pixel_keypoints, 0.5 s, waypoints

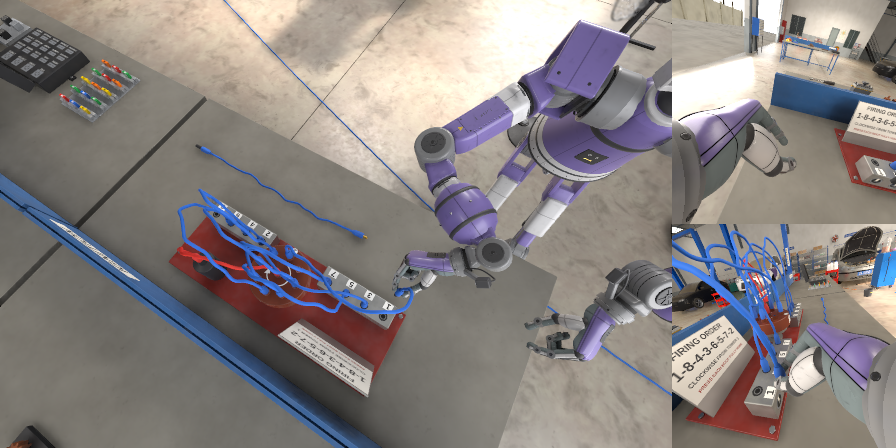R 158 159 743, -47 77 44, -80 -58 16, 3, tips 15 34 124, 16 59 126, 7 45 62, -10 43 55. L 420 239 653, -69 19 70, 13 -92 38, 12, tips 15 -28 124, 16 -66 126, 6 -43 74, -10 -40 66. Base. Camera 871, -1 -39 -92

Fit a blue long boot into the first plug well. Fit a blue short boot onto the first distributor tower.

R578577484552632486547626485t504526489i505475489m500500500r500499501 L767673503693659500695677504t500500500i501500500m500500500r500500500 B500500500
